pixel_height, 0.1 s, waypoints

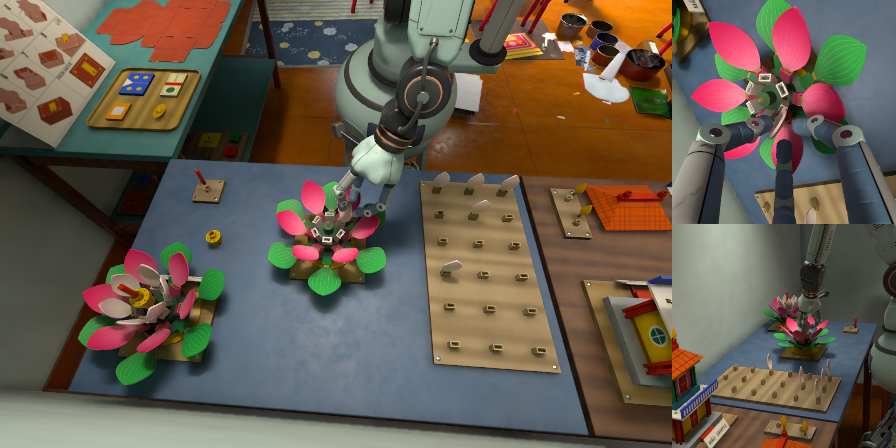R 27 516 348, -37 91 -19, 82 42 39, 22, tips 0 -21 146, 15 10 146, -16 9 146. Base. Camera 652, -1 86 51, 100 1 0

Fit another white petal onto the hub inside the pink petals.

R357192166500500500502t500501500i502500501m500500500 B500500500
